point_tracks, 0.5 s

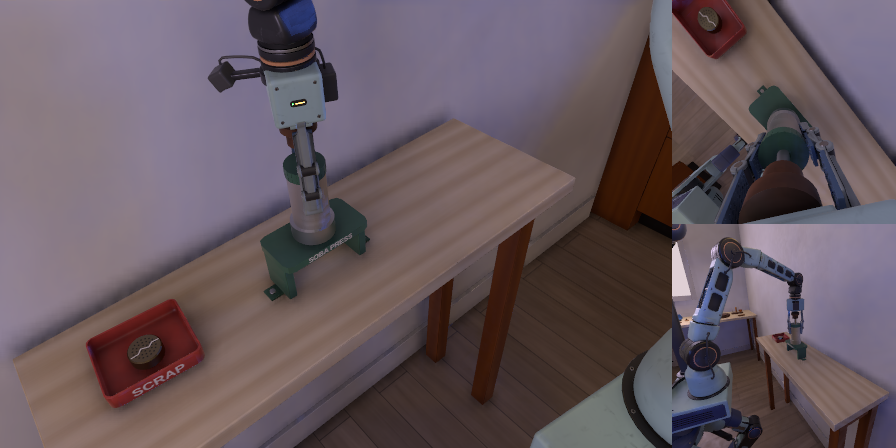R -38 -52 715, 9 74 67, -21 -64 74, 53. Base. Camera 597, -8 -74 -67
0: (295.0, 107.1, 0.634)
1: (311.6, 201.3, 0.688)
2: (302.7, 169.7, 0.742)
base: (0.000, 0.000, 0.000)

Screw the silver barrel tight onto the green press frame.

0: (294.1, 106.6, 0.632)
1: (293.6, 198.3, 0.693)
2: (317.4, 171.5, 0.732)
